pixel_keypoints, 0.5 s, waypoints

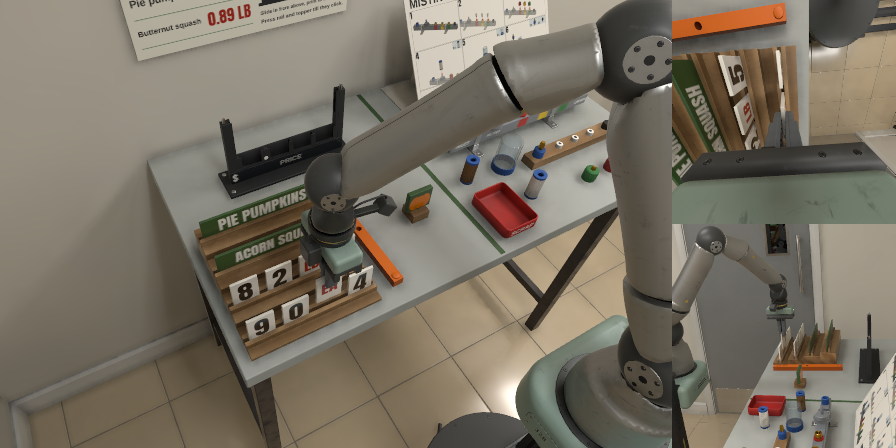R -11 88 839, -4 64 77, 48 69 -55, 4. Camera 807, 4 -63 -77

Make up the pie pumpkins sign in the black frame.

R496445402491521412497534414
